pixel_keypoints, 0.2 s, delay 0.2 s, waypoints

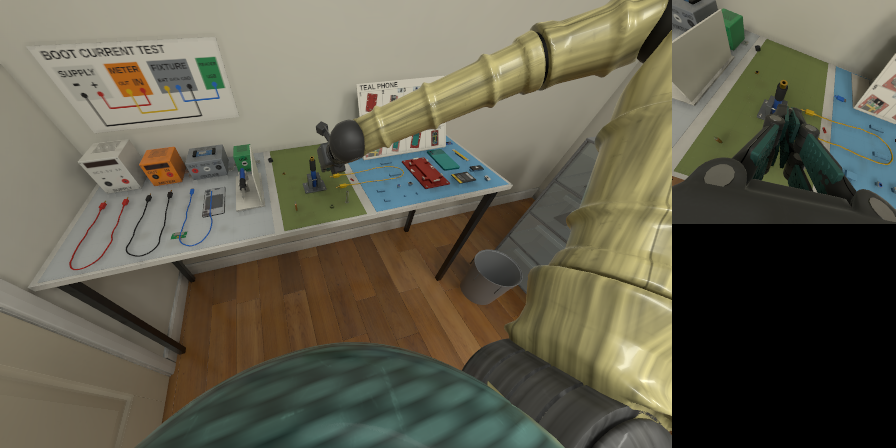R -34 -191 728, -27 -5 96, 93 -26 25, 3. Base. Camera 1371, 0 -68 -73

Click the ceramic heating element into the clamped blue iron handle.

R497388493485403496489402493 B499500500
